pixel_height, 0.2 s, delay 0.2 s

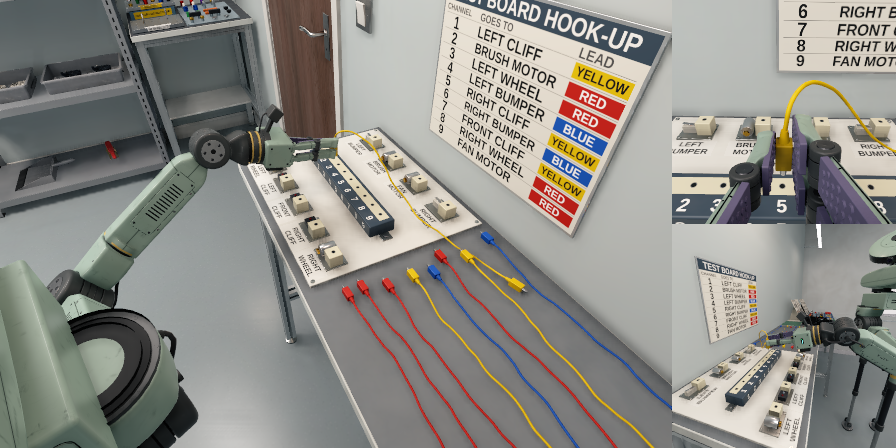R -37 447 759, 88 25 40, 41 -1 -91, 12. Base. Camera 593, -3 66 75, 100 4 0

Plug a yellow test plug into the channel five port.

R341163088500500500488
